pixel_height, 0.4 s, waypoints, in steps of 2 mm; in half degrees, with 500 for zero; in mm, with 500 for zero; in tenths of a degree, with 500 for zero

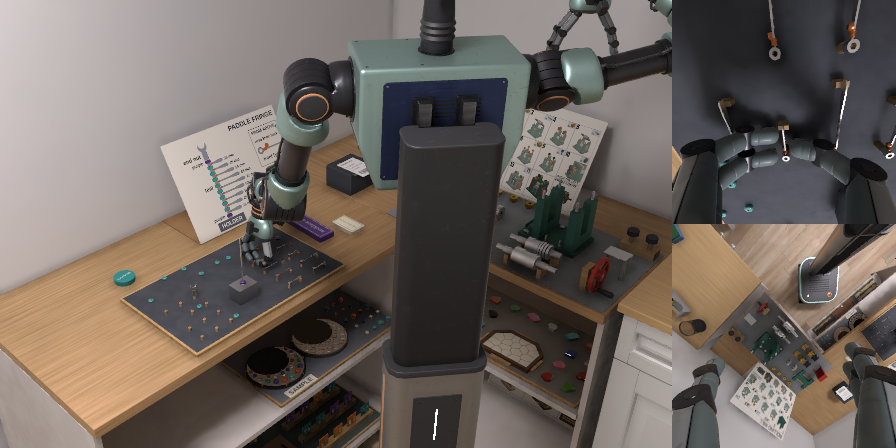R 553 595 1714, 0 100 0, -99 0 -12, 126, tips 0 -75 146, 12 74 147, -12 74 147. L -218 1229 1795, -16 98 -8, 62 3 -78, 10, tips 0 14 130, 12 -13 130, -12 -13 130. Base. Camera 2066, 0 52 85, 100 0 0

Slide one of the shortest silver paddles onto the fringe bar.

R581049736 L255262419500500500490t500494499i500505500m500507500 B500500500
